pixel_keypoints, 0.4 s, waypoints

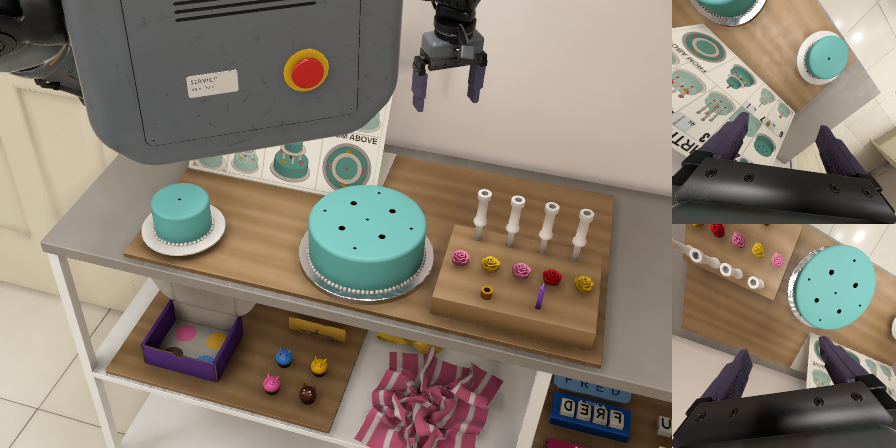R 194 -223 1400, -1 76 65, -96 18 -23, 94. L -232 -311 1488, -1 76 65, -96 18 -23, 94. Base. Camera 1054, 1 -76 -65

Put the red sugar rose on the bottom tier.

R615218500638304500578318500 L370162500346258500406246500 B532541366
